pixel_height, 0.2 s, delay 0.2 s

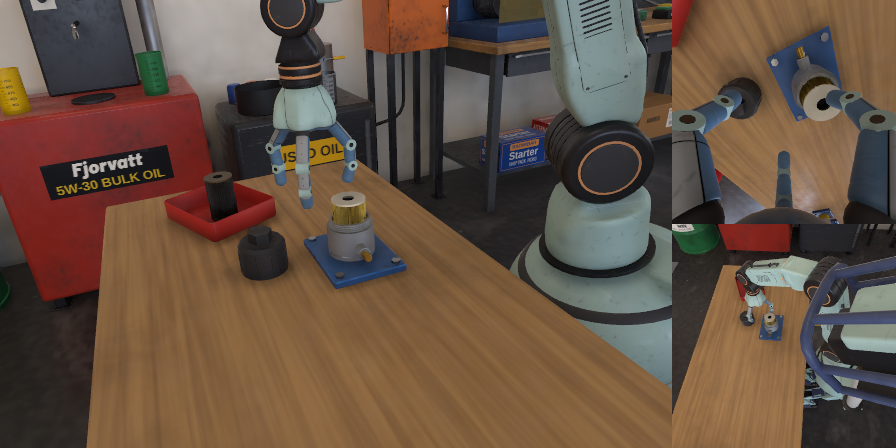R -59 288 736, 0 100 0, 83 0 -56, 105, tips 0 -61 147, 52 30 147, -53 30 147. Base. Camera 427, -3 44 90, 100 8 0

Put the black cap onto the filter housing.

R262202116500502501501t500500500i501500500m499500500 B500500500
